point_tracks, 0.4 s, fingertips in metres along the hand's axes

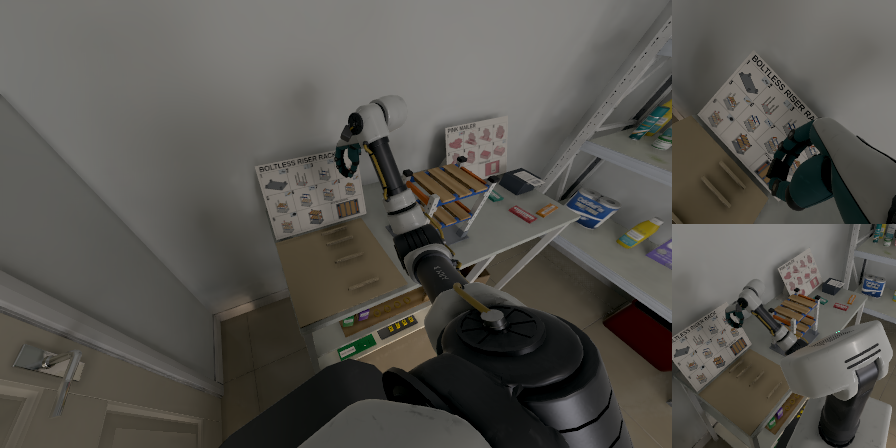R 34 -166 698, -3 70 71, -61 -57 54, 19, tips 15 29 124, 24 63 125, 7 63 125, -10 43 56, -22 41 51. Base. Camera 712, 0 -70 -71
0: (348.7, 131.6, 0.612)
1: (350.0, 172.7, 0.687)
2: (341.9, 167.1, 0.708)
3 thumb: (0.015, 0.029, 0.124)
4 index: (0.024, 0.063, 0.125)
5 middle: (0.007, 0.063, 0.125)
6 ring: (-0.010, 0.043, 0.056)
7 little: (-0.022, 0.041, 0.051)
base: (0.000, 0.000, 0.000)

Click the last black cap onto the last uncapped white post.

0: (348.9, 131.7, 0.613)
1: (348.5, 171.7, 0.691)
2: (343.5, 168.2, 0.704)
3 thumb: (0.017, 0.051, 0.117)
4 index: (0.023, 0.052, 0.122)
5 middle: (0.006, 0.053, 0.120)
6 ring: (-0.011, 0.043, 0.056)
7 little: (-0.021, 0.040, 0.052)
base: (0.001, 0.000, -0.129)
